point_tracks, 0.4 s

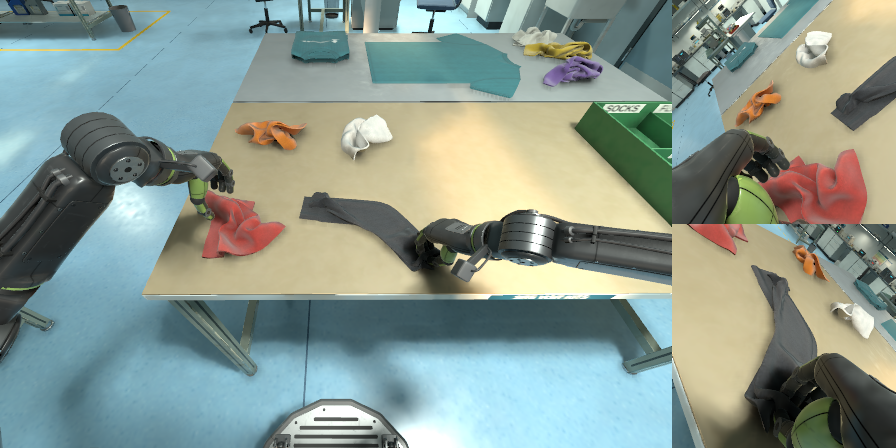R 205 78 614, -3 61 79, -54 -68 50, 3, tips 17 46 117, 20 62 122, 4 66 123, -12 69 121, -28 71 109. L -227 -46 544, 0 61 79, -22 77 -59, 54, tips 15 -12 124, 21 -81 125, 4 -81 125, -13 -82 122, -28 -84 109. Base. Head 0 50. Camera 1334, 0 -64 -77
0: (448.2, 225.2, 0.519)
1: (432.8, 262.6, 0.608)
2: (425.2, 254.7, 0.620)
3: (0.017, 0.046, 0.117)
4: (0.020, 0.062, 0.122)
5: (0.004, 0.066, 0.123)
6: (-0.012, 0.069, 0.121)
7: (-0.028, 0.071, 0.109)
10: (191.9, 148.1, 0.449)
11: (207.8, 213.6, 0.522)
12: (225.9, 185.6, 0.566)
13: (0.015, -0.012, 0.124)
14: (0.021, -0.081, 0.125)
15: (0.004, -0.081, 0.125)
16: (-0.013, -0.082, 0.122)
17: (-0.028, -0.084, 0.109)
base: (0.000, 0.000, 0.000)
head: (0.001, 0.872)

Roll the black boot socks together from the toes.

0: (446.4, 224.2, 0.523)
1: (431.0, 261.1, 0.612)
2: (424.5, 254.4, 0.622)
3: (0.019, 0.062, 0.110)
4: (0.020, 0.047, 0.119)
5: (0.004, 0.056, 0.122)
6: (-0.012, 0.061, 0.121)
7: (-0.028, 0.063, 0.109)
10: (191.8, 148.0, 0.448)
11: (207.7, 213.7, 0.521)
12: (225.9, 185.6, 0.565)
15: (0.004, -0.082, 0.125)
